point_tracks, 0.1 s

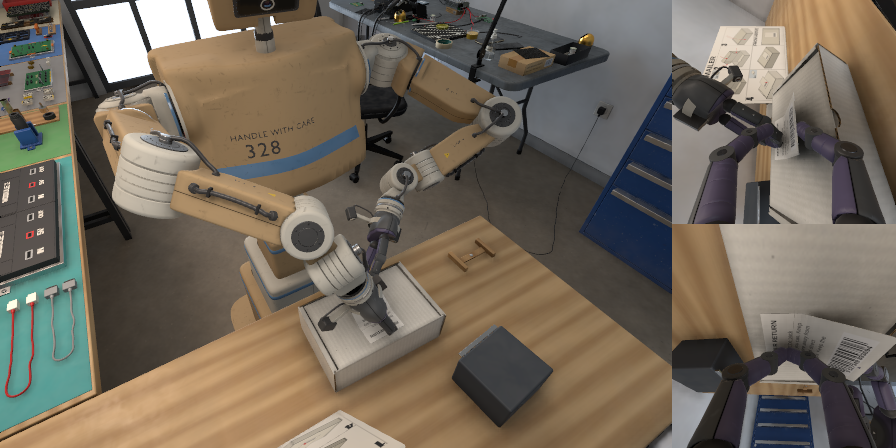R 92 178 710, 40 51 76, -47 -60 65, 0, tips 0 -3 144, 0 7 145. L 59 115 742, -33 88 -35, -24 28 93, 24, tips 0 21 146, 0 -20 146. Base. Camera 717, -3 -72 -69
0: (361.8, 294.0, 0.619)
1: (387.2, 321.8, 0.703)
2: (381.3, 313.7, 0.716)
3: (0.000, -0.003, 0.144)
4: (0.000, 0.007, 0.145)
10: (382.5, 227.5, 0.784)
11: (361.8, 282.8, 0.763)
12: (368.7, 279.7, 0.722)
13: (0.000, 0.021, 0.146)
14: (0.000, -0.020, 0.146)
base: (0.000, 0.000, 0.000)

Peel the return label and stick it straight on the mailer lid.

0: (361.5, 297.1, 0.626)
1: (385.9, 324.4, 0.710)
2: (380.2, 316.3, 0.723)
3: (0.000, 0.026, 0.124)
4: (0.000, -0.037, 0.112)
10: (380.1, 223.9, 0.789)
11: (359.3, 278.7, 0.767)
12: (365.9, 275.5, 0.727)
13: (0.000, 0.020, 0.146)
14: (0.000, -0.021, 0.146)
